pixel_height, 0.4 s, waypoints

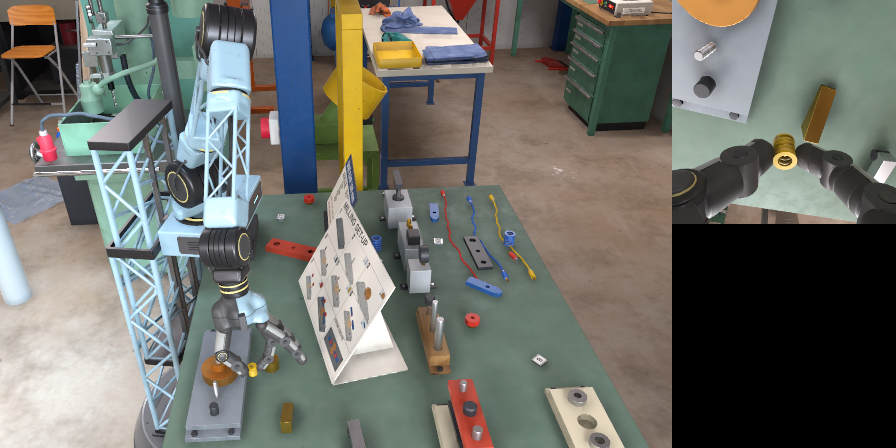R -206 949 953, 11 98 -19, 95 -5 30, 14, tips 0 -19 176, 30 105 171, 0 18 178, -30 105 171. Base. Camera 1103, -1 53 85, 100 2 0

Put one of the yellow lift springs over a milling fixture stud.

R211368114500505501486t500505498i500500500m500494498r500500500
